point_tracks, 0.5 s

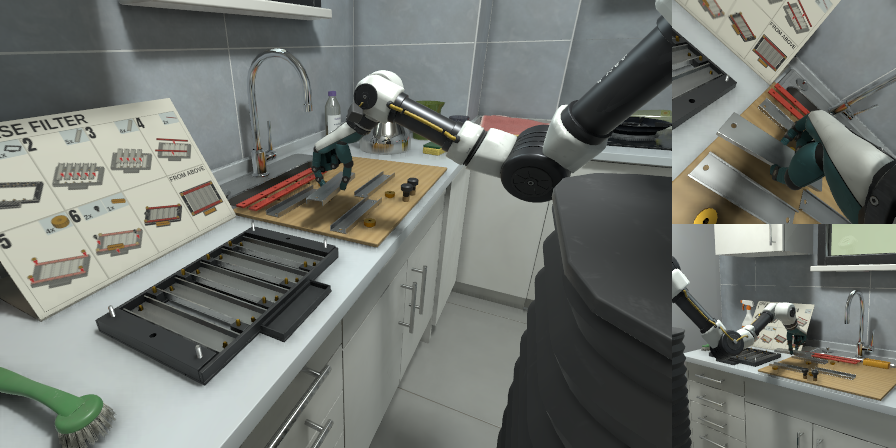R -8 -92 840, 2 90 43, -92 -15 36, 20, tips 15 22 124, 16 69 125, 7 45 63, -10 42 57, -22 41 52. Base. Camera 359, -2 -90 -43
0: (330.0, 127.7, 0.789)
1: (339.6, 183.0, 0.833)
2: (323.2, 181.0, 0.847)
3: (0.015, 0.022, 0.124)
4: (0.016, 0.069, 0.125)
5: (0.007, 0.045, 0.063)
6: (-0.010, 0.042, 0.057)
7: (-0.022, 0.041, 0.052)
base: (0.000, 0.000, 0.000)

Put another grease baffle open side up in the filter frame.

0: (313.8, 132.5, 0.740)
1: (322.3, 189.8, 0.791)
2: (310.6, 189.9, 0.792)
3: (0.016, 0.042, 0.119)
4: (0.018, 0.050, 0.120)
5: (0.007, 0.045, 0.062)
6: (-0.011, 0.042, 0.057)
7: (-0.021, 0.041, 0.051)
